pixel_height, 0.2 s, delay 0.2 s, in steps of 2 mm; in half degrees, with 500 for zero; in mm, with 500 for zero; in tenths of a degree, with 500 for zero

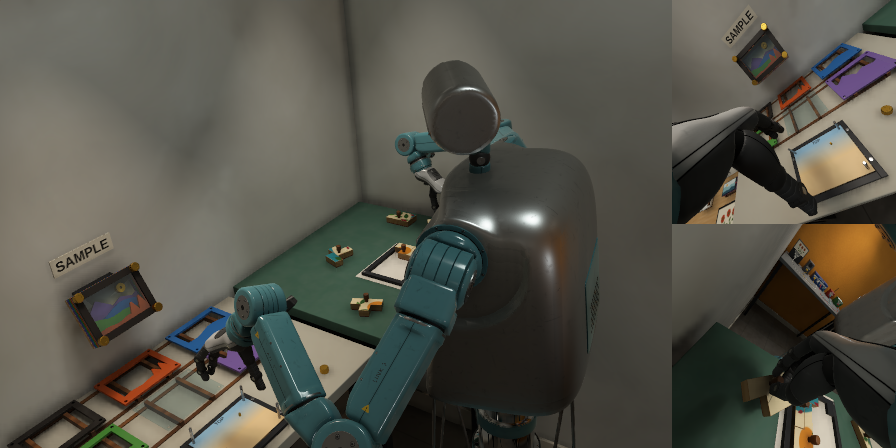R 218 836 1712, -3 100 -3, 62 0 -79, 7, tips 15 35 124, 23 58 125, 6 57 125. L -276 779 973, 0 100 0, 90 0 -44, 96, tips 15 12 123, 21 -106 124, 4 -106 125. Base. Camera 1787, -5 44 90, 99 11 0

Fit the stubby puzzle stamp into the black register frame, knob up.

R423218481497576504496t500503499i500499500m500499500 L233377504 B500500500
